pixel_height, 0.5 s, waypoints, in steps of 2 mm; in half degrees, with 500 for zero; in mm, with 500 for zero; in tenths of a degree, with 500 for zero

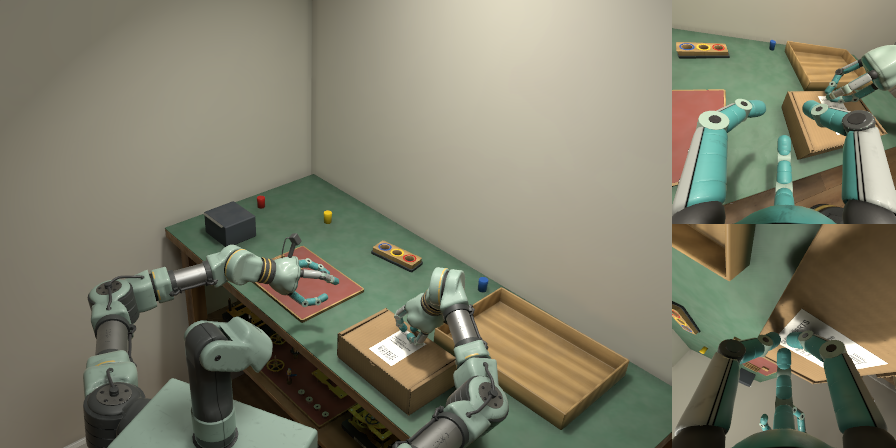R 200 1121 1346, -23 87 44, -78 11 -62, 10, tips 0 -13 147, 11 6 147, -12 7 146. L -1 1047 1427, 87 40 27, 48 -67 -57, 49, tips 0 33 147, 28 -16 147, -28 -16 147. Base. Camera 2016, 1 52 85, 100 -2 0

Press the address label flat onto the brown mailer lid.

R422332473514501508520t500490500i511506500m491505500 L325282484500500500499t500500500i500500500m500500500 B500500500
